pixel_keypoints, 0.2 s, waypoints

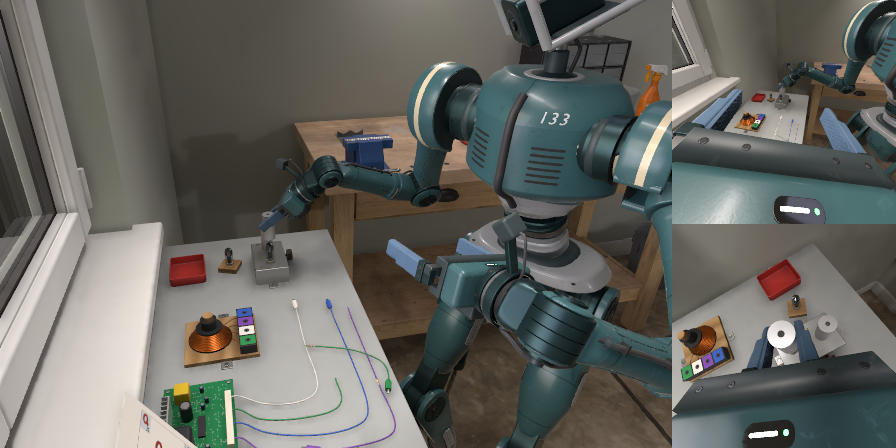R -174 -5 1283, -74 57 37, 8 -46 88, 29. L 130 33 697, -45 -35 82, 87 0 48, 110. Base. Camera 757, 0 -88 -47

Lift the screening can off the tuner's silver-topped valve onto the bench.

R473447501438495504440484497 L656595500 B500500500
